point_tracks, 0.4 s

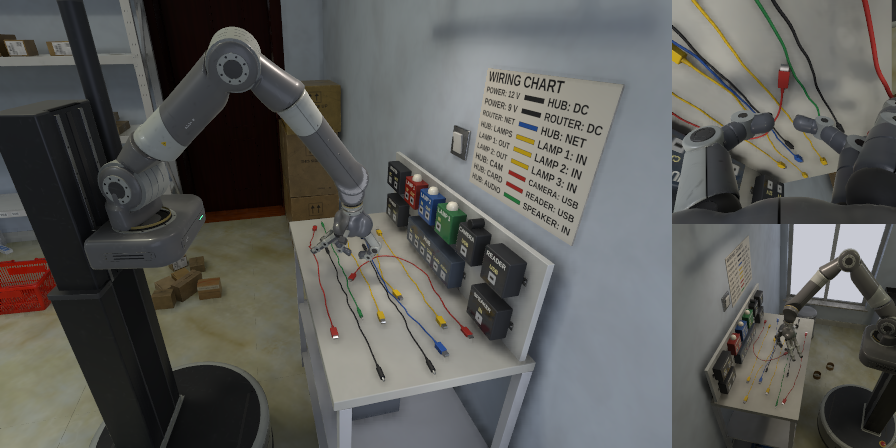R 59 97 1144, 7 78 62, -92 -19 34, 23, tips 0 -24 158, 30 125 157, 0 22 160, -30 120 161. Camera 671, -1 -89 -45
0: (352.4, 224.1, 1.069)
1: (360.6, 255.8, 1.136)
2: (347.7, 252.8, 1.151)
3: (0.000, -0.024, 0.158)
4: (0.030, 0.125, 0.157)
5: (0.000, 0.022, 0.160)
6: (-0.030, 0.120, 0.161)

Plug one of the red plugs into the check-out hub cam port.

0: (349.7, 221.0, 1.066)
1: (359.9, 253.8, 1.128)
2: (348.6, 249.4, 1.151)
6: (-0.030, 0.124, 0.157)
